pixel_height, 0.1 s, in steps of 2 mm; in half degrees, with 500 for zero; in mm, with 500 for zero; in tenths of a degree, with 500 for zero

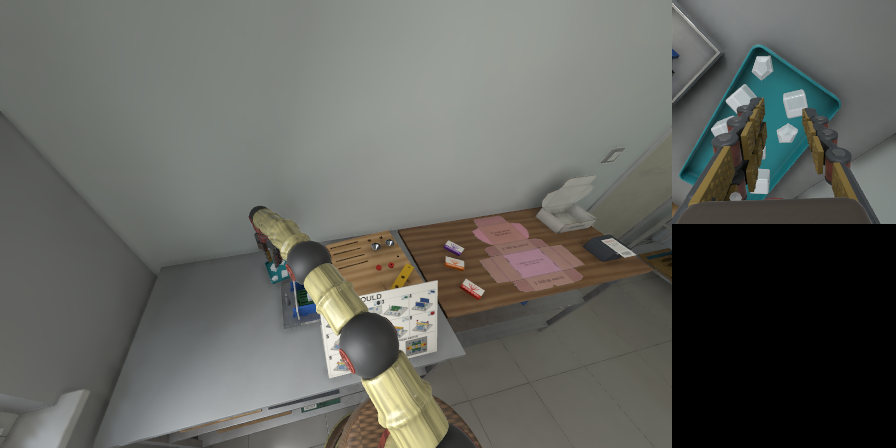R -287 886 667, 1 100 -1, -90 2 44, 37. Base. Camera 1833, 0 70 72, 100 -1 0

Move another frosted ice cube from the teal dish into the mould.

R272260464501482501500 B500500500
